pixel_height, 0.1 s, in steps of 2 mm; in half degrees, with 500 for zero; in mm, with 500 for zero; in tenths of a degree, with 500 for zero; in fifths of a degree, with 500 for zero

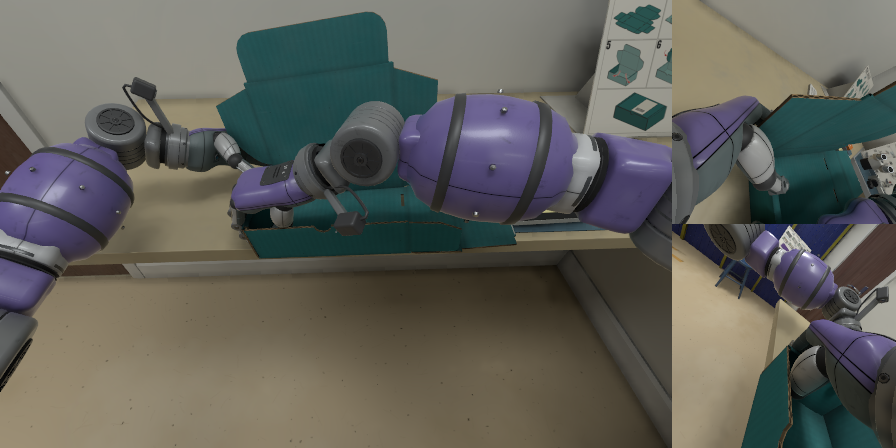R -109 357 310, -21 97 12, -97 -22 11, 8, tips 15 35 124, 21 58 125, 4 59 126, -13 61 123. L -87 310 416, 90 21 -38, -30 -33 -90, 53, tips -2 -11 122, 21 -79 126, 4 -79 125, -12 -80 121. Base. Head 0 47. Camera 1143, 0 73 68, 100 0 0

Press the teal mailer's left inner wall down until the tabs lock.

R261235392500500500492t503524489i499488495m500493496r501493498 L255157419496495501495t501495501i500500500m500500500r500500500 B500500500
